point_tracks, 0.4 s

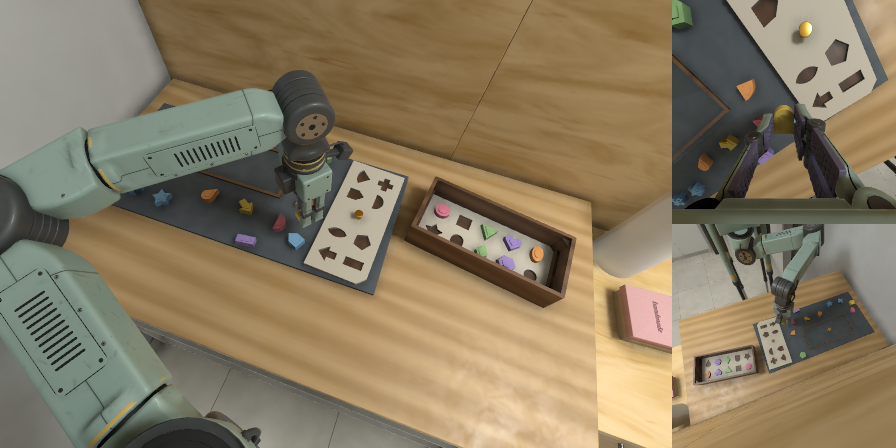R -56 -28 657, -6 49 87, 52 75 -39, 25. Base. Camera 660, 5 -49 -87
0: (304.1, 168.6, 0.553)
1: (299.6, 199.7, 0.666)
2: (311.3, 217.2, 0.648)
base: (0.000, 0.000, 0.000)

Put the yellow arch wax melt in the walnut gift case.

0: (376.9, 171.1, 0.548)
1: (362.7, 207.5, 0.655)
2: (370.6, 214.2, 0.649)
